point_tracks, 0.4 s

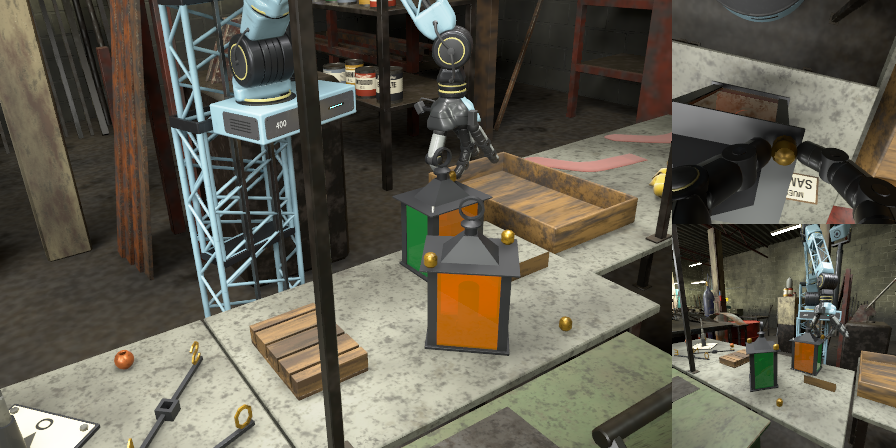R 263 -119 1411, 7 91 42, 77 -32 56, 21, tips 0 -23 175, 30 122 159, 0 21 178, -30 119 162. Base. Camera 1486, -6 -90 -42
0: (450.9, 119.7, 1.361)
1: (444.2, 173.3, 1.400)
2: (456.1, 168.6, 1.423)
3: (0.000, -0.023, 0.175)
4: (0.030, 0.122, 0.159)
5: (0.000, 0.021, 0.178)
6: (-0.030, 0.119, 0.162)
base: (0.000, 0.000, 0.000)

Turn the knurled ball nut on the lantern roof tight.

0: (451.1, 119.6, 1.361)
1: (445.3, 171.4, 1.410)
2: (455.1, 170.2, 1.413)
3: (0.000, -0.012, 0.171)
4: (0.030, 0.109, 0.168)
5: (0.000, 0.004, 0.171)
6: (-0.030, 0.110, 0.169)
